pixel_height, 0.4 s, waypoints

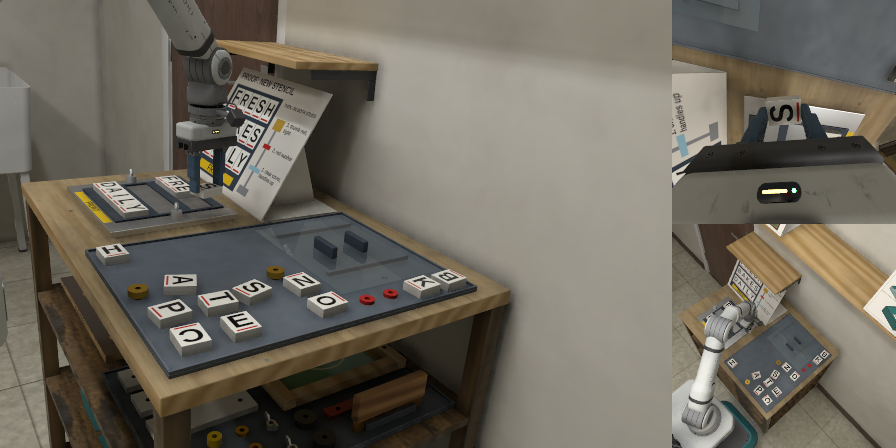R -222 344 1096, 0 100 -1, -62 0 -79, 47. Base. Camera 434, 3 35 94, 100 -9 0

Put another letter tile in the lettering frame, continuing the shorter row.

R191175076501528500492 B500500500
